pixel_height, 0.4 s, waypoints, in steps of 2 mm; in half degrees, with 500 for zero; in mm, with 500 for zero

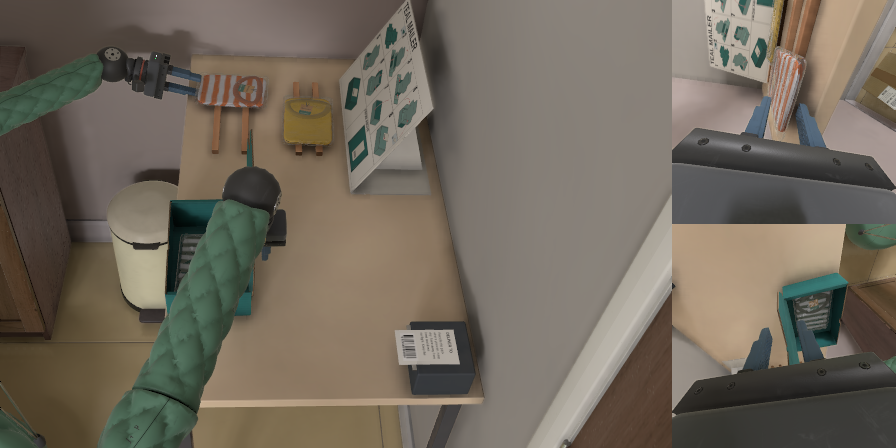R -60 1065 882, -2 97 26, -100 0 -9, 36. L -254 1286 1610, 98 22 -1, -22 98 0, 36. Camera 2097, 6 74 67, 100 -8 0

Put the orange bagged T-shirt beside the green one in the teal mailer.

R250252516 L202085405500500500500
